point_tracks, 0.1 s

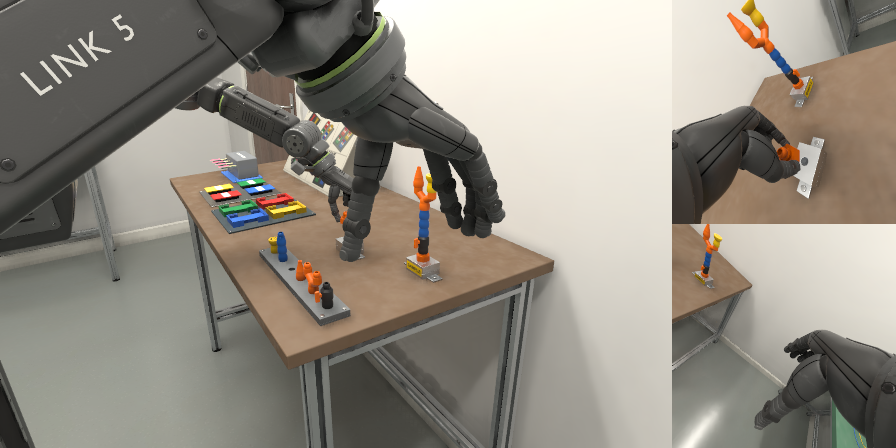R 54 6 323, 4 93 37, 88 -21 42, 81, tips 13 -10 103, 18 89 104, 3 89 105, -11 90 102, -24 88 86. L 24 -14 988, 3 93 36, -98 -4 18, 12, tips 13 -21 104, 13 -54 106, 5 -38 53, -8 -35 47, -18 -34 43. Base. Camera 439, -4 -93 -37
0: (412.1, 58.5, 0.279)
1: (349.3, 246.9, 0.302)
2: (460.0, 217.6, 0.344)
3: (0.013, -0.010, 0.103)
4: (0.018, 0.089, 0.104)
5: (0.003, 0.089, 0.105)
6: (-0.011, 0.090, 0.102)
7: (-0.024, 0.088, 0.086)
10: (344.4, 164.8, 0.945)
11: (338.8, 216.4, 0.991)
12: (352.7, 216.9, 0.985)
13: (0.013, -0.021, 0.104)
14: (0.013, -0.054, 0.106)
15: (0.005, -0.038, 0.053)
16: (-0.008, -0.035, 0.047)
17: (-0.018, -0.034, 0.043)
base: (0.000, 0.000, 0.000)

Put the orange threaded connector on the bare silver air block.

0: (411.4, 58.3, 0.279)
1: (348.8, 246.8, 0.302)
2: (459.6, 217.4, 0.344)
10: (345.8, 171.5, 0.953)
11: (343.1, 222.4, 0.999)
12: (351.7, 222.7, 0.996)
13: (0.014, -0.039, 0.099)
14: (0.016, -0.034, 0.098)
15: (0.005, -0.037, 0.054)
16: (-0.008, -0.035, 0.048)
17: (-0.018, -0.035, 0.043)
